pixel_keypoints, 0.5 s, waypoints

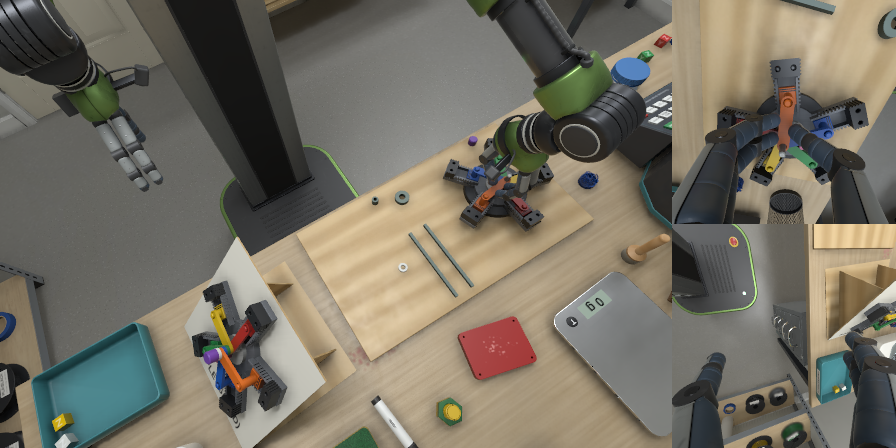R -322 -115 610, 22 63 75, 45 61 -65, 126, tips 0 -75 146, 12 74 147, -12 74 147. L 306 -75 685, 10 44 89, -61 -68 40, 9, tips 0 13 146, 12 -12 146, -12 -13 146. Base. Camera 697, -8 -42 -90

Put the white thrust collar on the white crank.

R255300501303366501312431499i500500500m500500500 L689360431655415448673440436t500508500i500493500m500493500 B500500500
